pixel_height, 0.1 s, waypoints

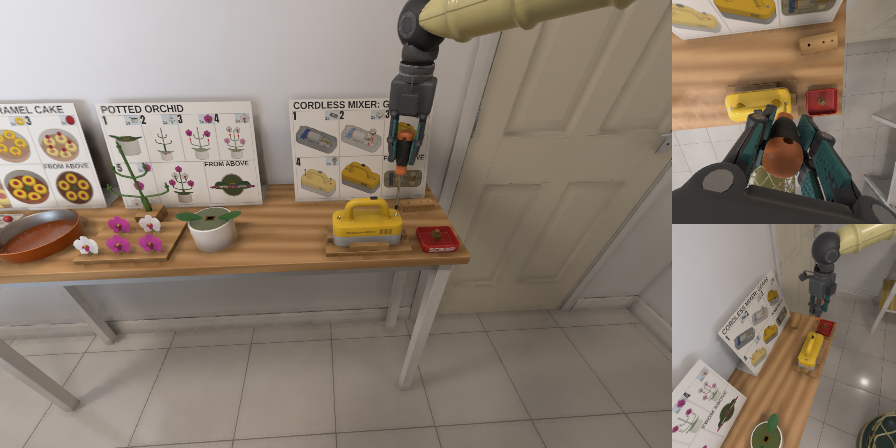R 148 262 600, 0 100 2, 94 1 -33, 30. Camera 515, 0 61 79, 100 0 0

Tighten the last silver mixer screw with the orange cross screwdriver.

R403151253500468500491
